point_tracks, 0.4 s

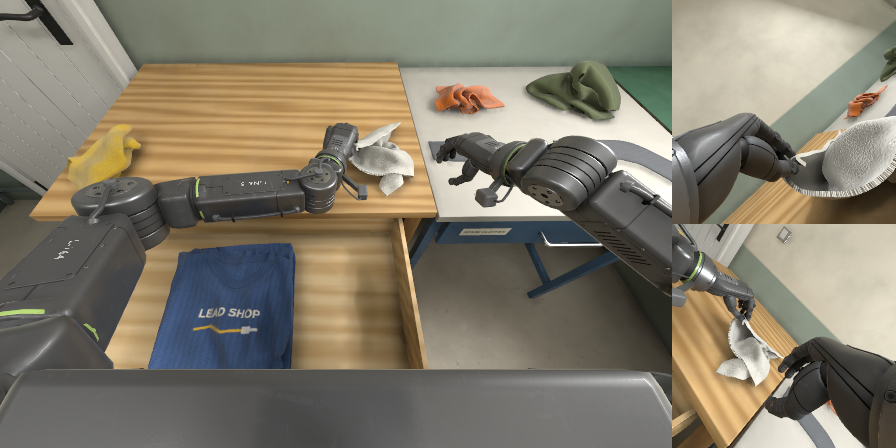R 218 -107 505, -12 23 96, -33 -93 18, 35, tips 12 16 104, 18 63 106, 4 63 105, -11 63 102, -23 65 92. L 38 -189 605, 22 -22 95, -21 94 27, 2, tips 14 -29 106, 18 -45 106, 3 -44 106, -11 -39 103, -23 -40 92. Base. Head 0 57. Camera 639, 0 -54 -84
0: (489.9, 133.3, 0.389)
1: (452.8, 180.9, 0.500)
2: (441.3, 155.9, 0.510)
3: (0.012, 0.016, 0.104)
4: (0.018, 0.063, 0.106)
5: (0.004, 0.063, 0.105)
6: (-0.011, 0.063, 0.102)
7: (-0.023, 0.065, 0.092)
10: (341.1, 137.2, 0.491)
11: (350.2, 146.8, 0.608)
12: (352.4, 137.0, 0.602)
13: (0.014, -0.029, 0.106)
14: (0.018, -0.045, 0.106)
15: (0.003, -0.044, 0.106)
16: (-0.011, -0.039, 0.103)
17: (-0.023, -0.040, 0.092)
base: (0.000, 0.000, 0.000)
head: (0.000, 1.001)

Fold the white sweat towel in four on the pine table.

0: (489.8, 133.1, 0.389)
1: (452.7, 180.8, 0.500)
2: (441.3, 155.8, 0.510)
3: (0.013, 0.015, 0.104)
6: (-0.011, 0.064, 0.102)
7: (-0.023, 0.066, 0.092)
10: (304.5, 117.9, 0.455)
11: (323.6, 139.8, 0.572)
12: (326.6, 130.9, 0.569)
13: (0.014, -0.045, 0.100)
14: (0.017, -0.036, 0.103)
15: (0.004, -0.039, 0.103)
